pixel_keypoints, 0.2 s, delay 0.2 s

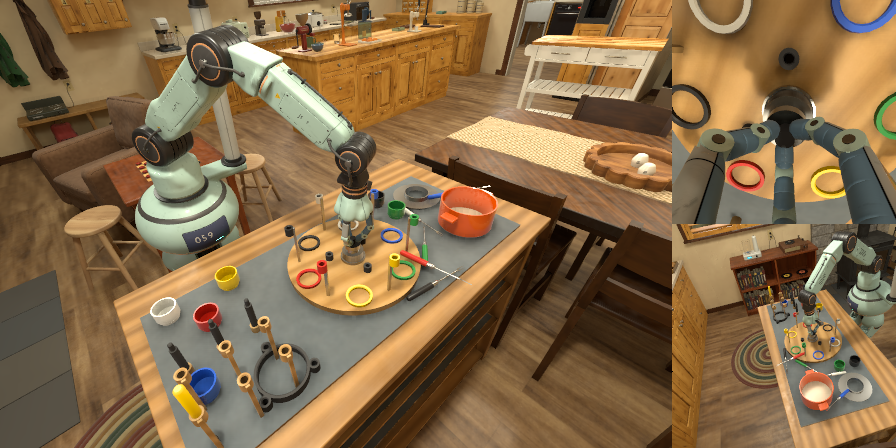R 44 36 841, 0 75 67, 56 55 -62, 12, tips 0 -13 146, 13 7 146, -12 7 146. Base. Camera 639, -6 -79 -61

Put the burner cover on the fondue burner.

R517471508513520503518526512t500506497i491496496m508494496 B500500500
